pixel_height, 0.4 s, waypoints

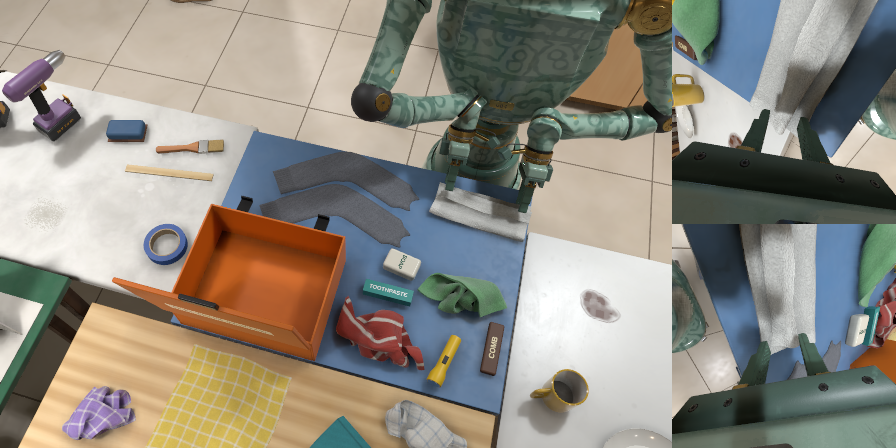R 274 1326 840, -15 82 -55, -14 -57 -81, 40. L 454 1326 772, -15 82 -55, 14 57 81, 40. Base. Camera 1368, -2 88 48, 100 2 0

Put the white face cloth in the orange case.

R449180046501500500500 L525195066513500496500 B501500500
